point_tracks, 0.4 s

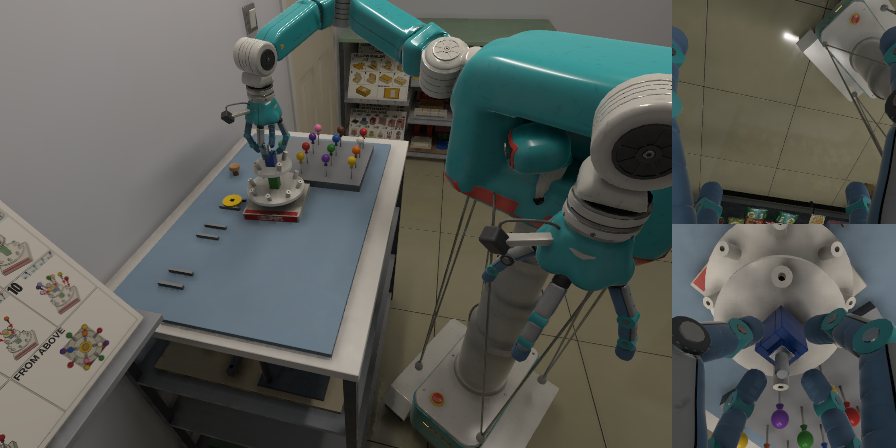R -165 -186 914, 1 76 65, 12 -65 75, 37, tips 0 -25 123, 25 0 123, 0 25 123, -25 0 123. L 240 94 415, 4 76 64, -70 -44 57, 126, tips 0 73 123, 73 0 123, 0 -73 123, -73 0 123. Base. Camera 1473, -4 -76 -64
0: (260.8, 99.7, 0.836)
1: (264.6, 153.1, 0.893)
2: (270.5, 141.7, 0.935)
3: (0.000, -0.025, 0.123)
4: (0.025, 0.000, 0.123)
5: (0.000, 0.025, 0.123)
6: (-0.025, 0.000, 0.123)
10: (593.8, 225.8, 0.338)
11: (488.9, 273.6, 0.456)
12: (624.4, 348.8, 0.374)
13: (0.000, 0.073, 0.123)
14: (0.073, 0.000, 0.123)
15: (0.000, -0.073, 0.123)
16: (-0.073, 0.000, 0.123)
base: (0.000, 0.000, 0.000)

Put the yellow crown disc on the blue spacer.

0: (236.9, 71.2, 0.798)
1: (241.5, 128.8, 0.855)
2: (251.4, 118.1, 0.897)
10: (594.1, 225.6, 0.338)
11: (489.1, 273.4, 0.456)
12: (624.6, 348.6, 0.374)
